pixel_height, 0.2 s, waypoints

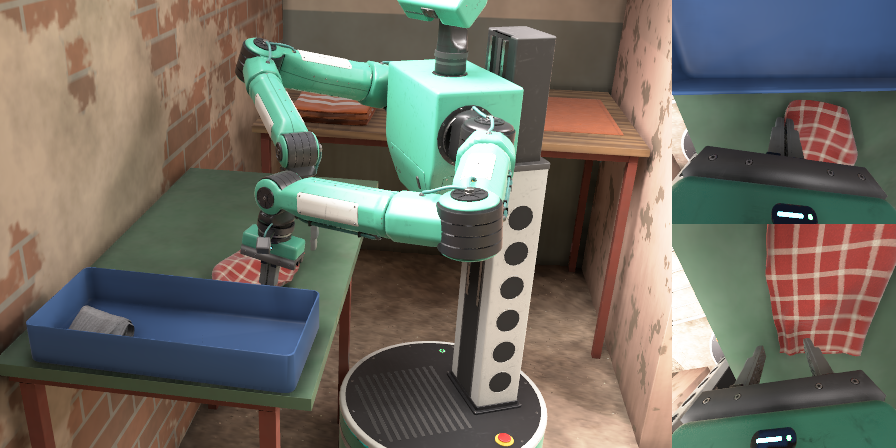R -71 683 1437, 0 100 0, -98 0 17, 55. L -123 702 1257, -14 99 2, -93 -14 34, 2. Base. Camera 731, 1 41 91, 100 -2 0

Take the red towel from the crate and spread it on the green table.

R297251027500500501488 L266290029500500500498 B500500500
